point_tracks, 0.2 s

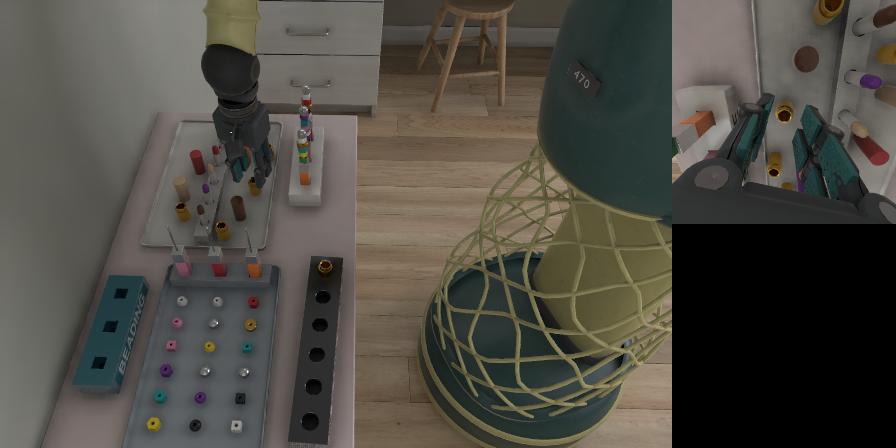R -158 -102 999, 1 60 80, -94 -26 21, 34. Camera 796, 0 -61 -79
0: (241.0, 120.2, 0.903)
1: (264.0, 172.1, 0.993)
2: (237.7, 165.3, 1.005)

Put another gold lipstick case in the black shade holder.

0: (242.3, 127.8, 0.917)
1: (264.8, 178.3, 1.007)
2: (239.0, 171.5, 1.019)
